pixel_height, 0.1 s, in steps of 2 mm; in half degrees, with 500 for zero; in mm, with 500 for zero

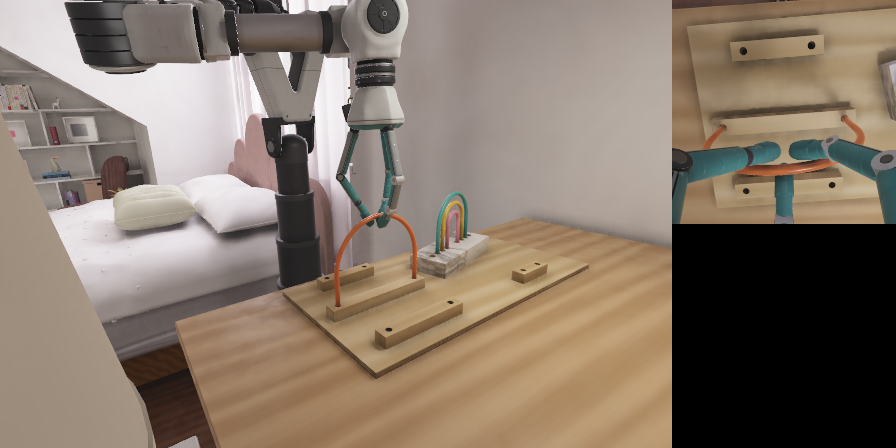R 60 159 563, 0 100 0, 100 0 -3, 9, tips 0 -10 199, 10 6 199, -10 6 199. Camera 1135, -1 28 96, 100 4 0

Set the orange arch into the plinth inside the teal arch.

R376218488500500500491t500505500i496497500m504497500
